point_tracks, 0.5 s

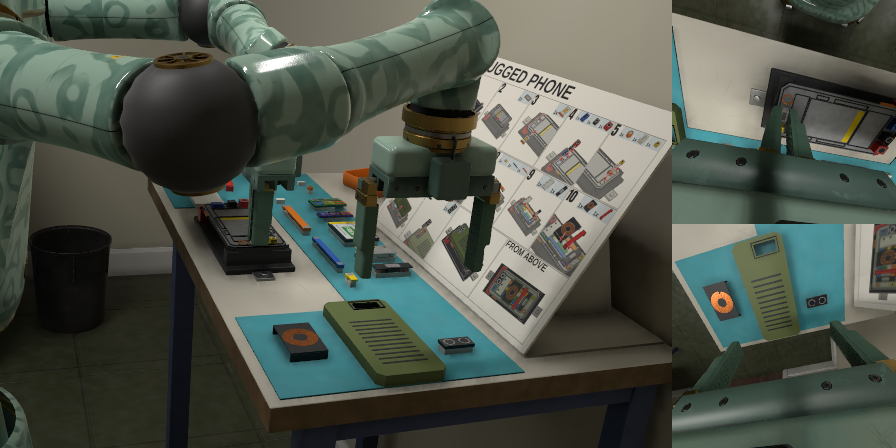R 83 36 809, -9 94 33, 94 -3 35, 110. L -98 12 1033, -10 94 32, -36 -34 87, 8. Base. Camera 403, 10 -94 -33
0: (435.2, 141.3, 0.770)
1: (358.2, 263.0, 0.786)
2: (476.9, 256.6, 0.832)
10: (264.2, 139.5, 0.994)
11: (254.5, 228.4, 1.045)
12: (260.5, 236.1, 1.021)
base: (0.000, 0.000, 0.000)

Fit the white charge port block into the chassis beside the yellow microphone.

0: (437.0, 142.3, 0.770)
1: (359.8, 263.7, 0.786)
2: (478.3, 257.5, 0.832)
10: (265.1, 140.5, 0.996)
11: (252.8, 227.3, 1.053)
12: (262.0, 239.2, 1.016)
